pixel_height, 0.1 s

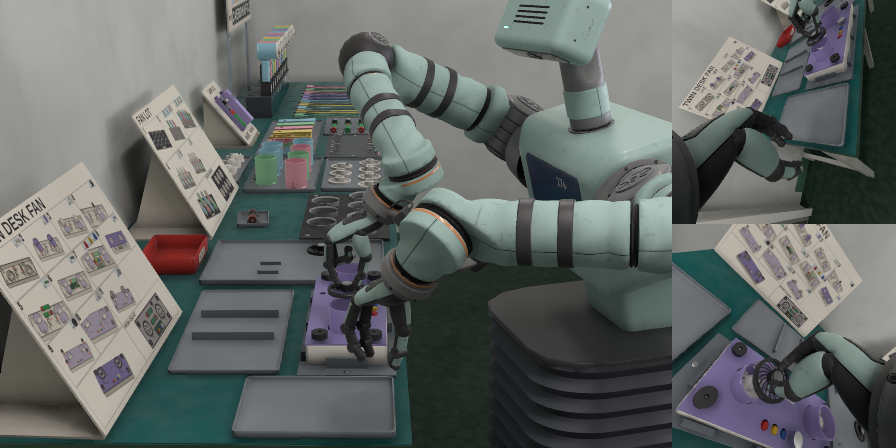R 9 504 1365, 0 100 0, -97 0 22, 9, tips 13 24 104, 13 54 106, 6 38 53. L 45 481 1047, 0 100 0, 74 0 -67, 31, tips 13 -18 104, 20 -61 106, 5 -62 105. Base. Camera 618, 0 29 96, 100 1 0

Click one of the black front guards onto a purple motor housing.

R346287104499500500491t501509498i501492498m500500500 L378354137500500500499t500500500i500500500m501499500 B500500500
